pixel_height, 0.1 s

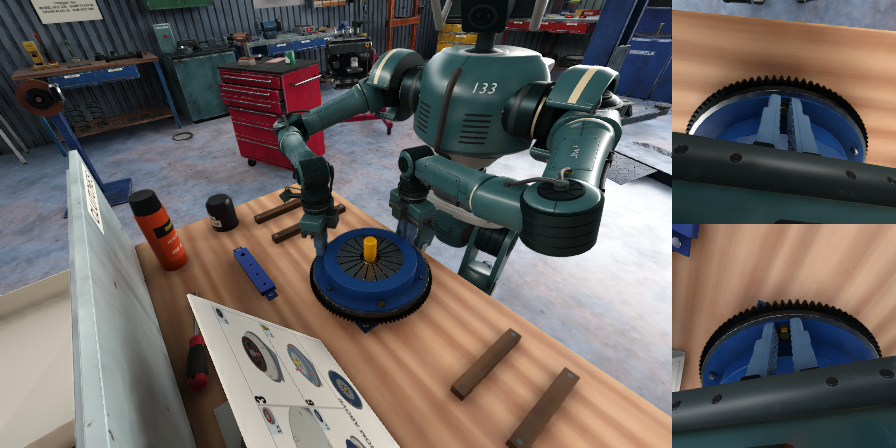R -61 505 571, 1 100 1, 27 -1 96, 16. L 155 505 595, -1 100 -1, 47 -1 -88, 10. Base. Camera 593, -3 60 80, 100 5 0

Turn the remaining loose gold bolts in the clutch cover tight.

R321247088499458500500 L407237088499541500490 B500500500
